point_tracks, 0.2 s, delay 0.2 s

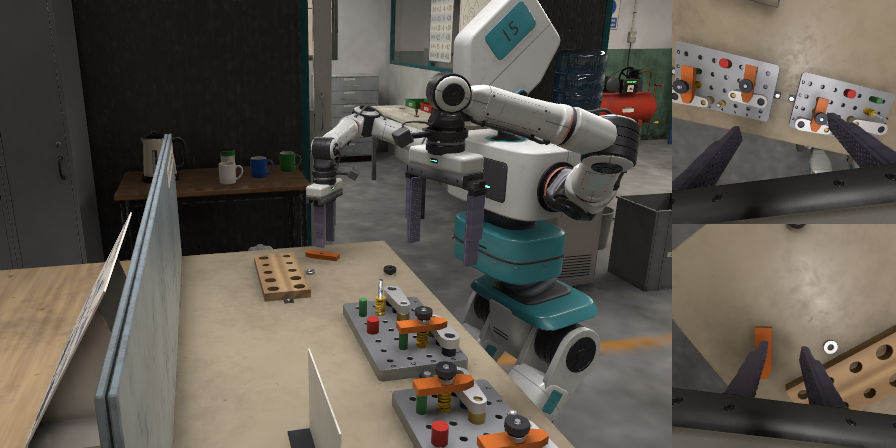R -30 45 1707, 1 96 29, -46 26 -85, 48. L 179 38 1041, 0 95 30, -57 -25 79, 128. Base. Camera 1476, 0 -95 -30
0: (323.9, 197.5, 1.672)
1: (330.0, 235.5, 1.736)
2: (318.6, 242.3, 1.679)
10: (442.9, 176.7, 1.005)
11: (410.7, 233.8, 1.099)
12: (471.4, 257.7, 0.983)
base: (0.000, 0.000, 0.000)

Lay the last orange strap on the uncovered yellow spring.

0: (321.2, 201.6, 1.724)
1: (326.2, 237.9, 1.790)
2: (317.1, 245.1, 1.731)
10: (442.9, 176.6, 1.005)
11: (410.7, 233.8, 1.099)
12: (471.5, 257.6, 0.982)
